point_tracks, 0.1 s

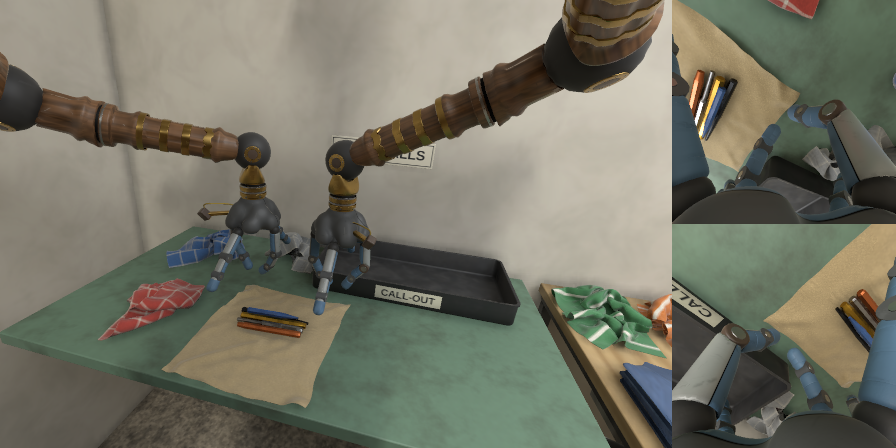R 2 132 787, -6 93 36, -96 -15 22, 22, tips 0 -21 179, 146 0 158, 0 20 179, -146 0 158. L -201 103 835, -6 93 36, -91 -20 37, 21, tips 0 21 179, 146 0 158, 0 -20 179, -143 0 160. Base. Camera 485, 6 -93 -36
0: (339.3, 232.2, 0.743)
1: (344.6, 280.7, 0.782)
2: (327.6, 277.4, 0.791)
3: (0.000, -0.021, 0.179)
4: (0.146, 0.000, 0.158)
5: (0.000, 0.020, 0.179)
6: (-0.146, 0.000, 0.158)
10: (253.2, 219.4, 0.792)
11: (248.0, 262.3, 0.843)
12: (261.5, 266.3, 0.827)
13: (0.000, 0.021, 0.179)
14: (0.146, 0.000, 0.158)
15: (0.000, -0.020, 0.179)
16: (-0.143, 0.000, 0.160)
base: (0.000, 0.000, 0.000)

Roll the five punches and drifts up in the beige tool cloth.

0: (339.4, 235.3, 0.746)
1: (344.7, 283.5, 0.785)
2: (327.7, 280.2, 0.794)
3: (0.000, -0.020, 0.179)
5: (0.000, 0.021, 0.179)
6: (-0.146, 0.000, 0.157)
10: (253.3, 221.9, 0.795)
11: (248.0, 264.4, 0.846)
12: (261.6, 268.6, 0.831)
14: (0.145, 0.000, 0.158)
15: (0.000, -0.021, 0.179)
16: (-0.146, 0.000, 0.157)
